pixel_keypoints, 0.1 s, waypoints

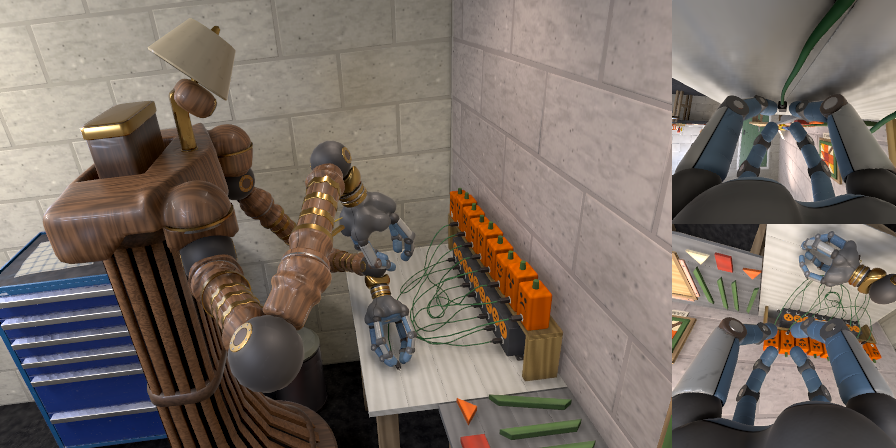R 132 72 1095, 50 70 51, 35 -70 62, 35, tips 0 -27 179, 27 0 179, 0 27 178, -27 0 178. L 176 381 1352, 21 90 -39, 62 18 76, 30, tips 0 24 178, 25 -1 179, 0 -26 178, -26 0 178. Base. Camera 986, -10 -89 -44

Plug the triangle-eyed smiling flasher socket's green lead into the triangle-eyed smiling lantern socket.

R532491501553557503559534499t500501499i500500500m500500500r500500500 L550640502563701495558702508t500489495i482501491m500519492r519500492 B500500500
